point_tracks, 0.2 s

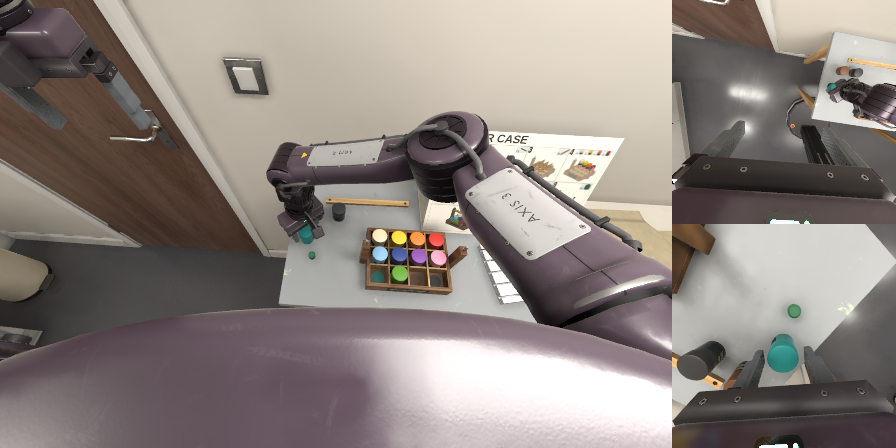R -88 22 758, 0 47 88, -79 54 -29, 56. L -332 -146 367, 0 47 88, 100 0 0, 110. Base. Head 0 62. Camera 729, 0 -47 -88
0: (299.3, 209.3, 0.652)
1: (315.0, 223.6, 0.769)
2: (293.1, 238.1, 0.747)
10: (-1.2, 17.6, 0.261)
11: (142.9, 117.5, 0.367)
12: (49.1, 117.5, 0.367)
base: (0.000, 0.000, 0.000)
head: (0.000, 1.083)

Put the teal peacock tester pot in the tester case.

0: (299.3, 209.2, 0.652)
1: (309.3, 227.2, 0.763)
2: (298.9, 234.1, 0.753)
10: (-0.9, 17.6, 0.261)
11: (143.0, 117.5, 0.367)
12: (49.2, 117.4, 0.367)
head: (0.002, 1.081)
